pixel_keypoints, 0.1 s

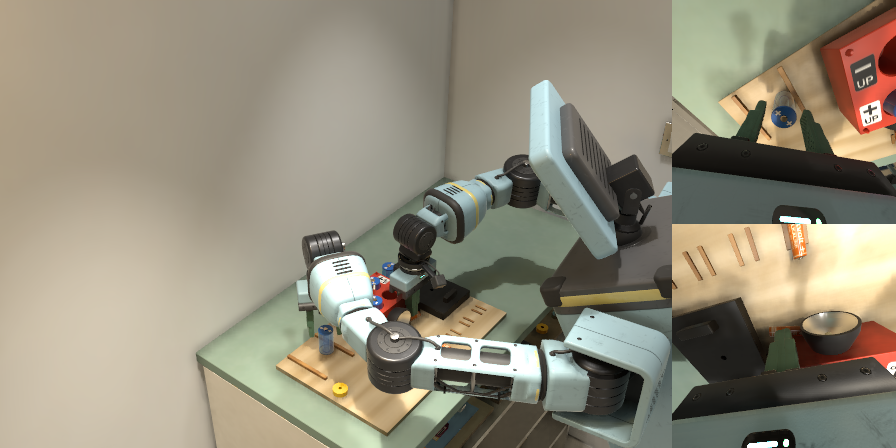R 173 195 1731, 3 84 55, -68 42 -61, 0. L -23 227 1638, 2 84 54, 99 -8 8, 49. Base. Camera 2031, -3 -84 -54

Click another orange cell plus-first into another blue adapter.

R576566502578624503571633500 L487589500496654499481656501 B500500500
